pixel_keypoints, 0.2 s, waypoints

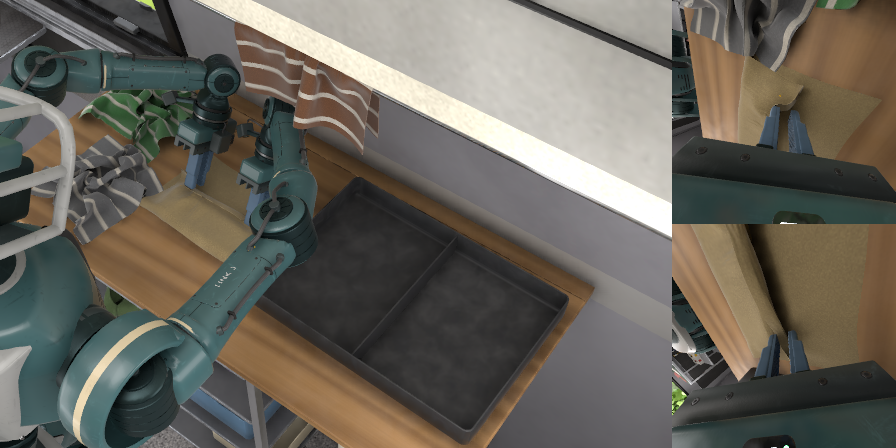R -144 -11 1638, -28 85 45, 55 -25 80, 14. L -259 -82 1692, -28 84 46, 54 -26 80, 14. Base. Camera 1290, 0 -63 -78

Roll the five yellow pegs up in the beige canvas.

R435402497414493501428483503 L372345497369426503354435501 B500500500
